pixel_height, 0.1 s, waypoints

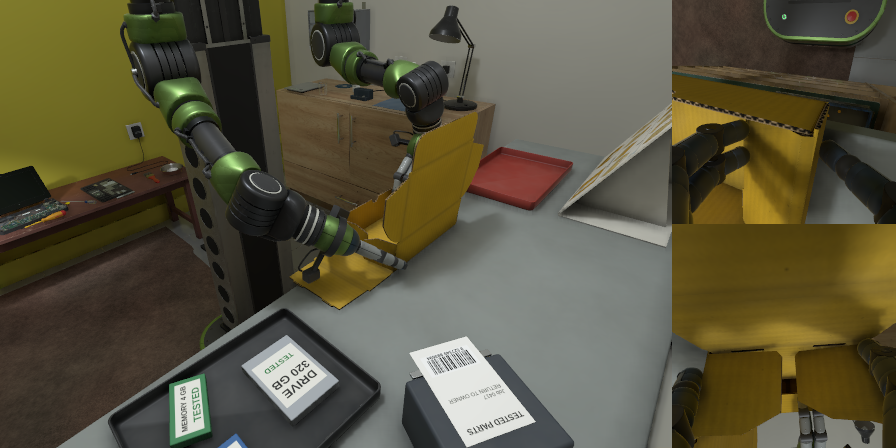R 42 407 586, 51 64 57, -75 1 66, 126, tips 0 -75 146, 12 67 149, -12 80 144. L 156 395 761, -22 94 -26, 64 35 69, 54, tips 0 36 145, 12 -35 146, -12 -34 146. Base. Camera 435, -1 52 86, 100 3 0

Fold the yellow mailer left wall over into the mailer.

R364247028499500500500t500501501i500502499m500497501 L411200028502500491489t500494500i500505500m500506500 B500501500
